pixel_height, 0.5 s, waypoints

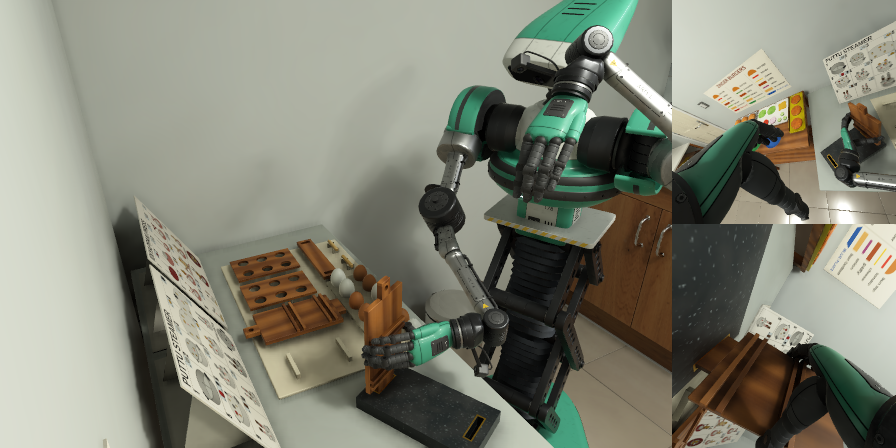R 71 683 822, -81 14 57, -57 1 -82, 96, tips 17 -22 118, 21 113 120, 4 113 122, -12 113 119, -28 104 102. L 317 318 773, 0 100 0, 67 0 75, 96, tips 15 12 123, 21 -106 124, 4 -106 125, -13 -107 122, -28 -104 102. Base. Camera 829, -2 44 90, 100 4 0

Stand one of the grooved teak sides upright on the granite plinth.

R384343139500500500500t494521505i500482505m500491501r501490504l500500500 L535179512 B500500500
